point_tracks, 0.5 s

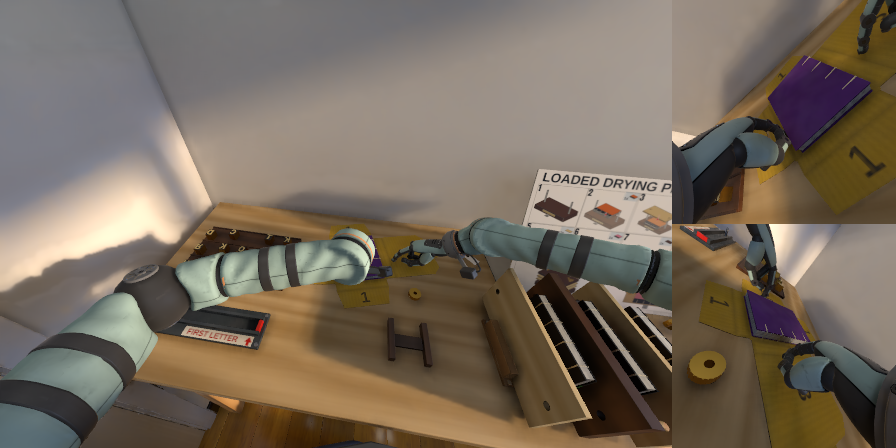R 204 116 600, -16 75 64, -79 -49 38, 0, tips 27 66 80, 23 89 103, 5 34 53. L 0 139 548, -5 81 58, 23 57 -79, 0, tips 28 -65 80, 22 -89 103, 5 -34 54. Base. Head -8 32. Camera 1317, 2 -73 -68
0: (430.6, 233.9, 0.523)
1: (414.7, 268.4, 0.596)
2: (407.8, 264.2, 0.604)
3: (0.027, 0.066, 0.080)
4: (0.023, 0.089, 0.103)
5: (0.005, 0.034, 0.053)
10: (338.1, 242.6, 0.478)
11: (336.1, 283.2, 0.540)
12: (334.2, 276.9, 0.556)
13: (0.028, -0.065, 0.080)
14: (0.022, -0.089, 0.103)
15: (0.005, -0.034, 0.054)
base: (0.000, 0.000, 0.000)
head: (-0.140, 0.559)

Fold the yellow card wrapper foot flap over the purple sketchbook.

0: (436.2, 221.6, 0.496)
1: (418.9, 259.4, 0.569)
2: (411.7, 255.1, 0.576)
3: (0.028, 0.065, 0.080)
4: (0.024, 0.092, 0.102)
10: (338.9, 229.3, 0.452)
11: (336.7, 273.9, 0.513)
12: (334.7, 267.5, 0.529)
13: (0.028, -0.065, 0.079)
14: (0.024, -0.092, 0.102)
head: (-0.138, 0.558)
